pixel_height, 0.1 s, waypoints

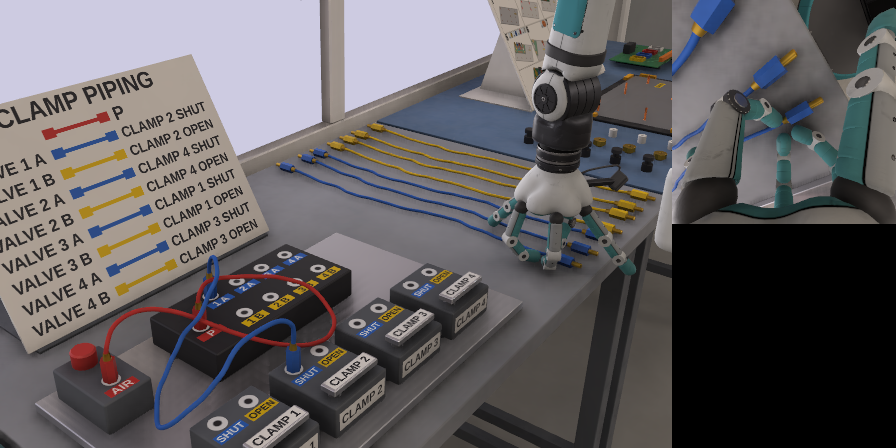R 303 556 985, 0 100 0, -68 0 -73, 18, tips 0 -17 132, 110 -36 132, 10 14 133, -10 13 132, -112 -37 129. Base. Camera 558, 0 45 89, 100 1 0

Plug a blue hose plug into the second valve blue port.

R543261000500500500501t500500500i504499496m500500500r500500500l500500500 B500501500
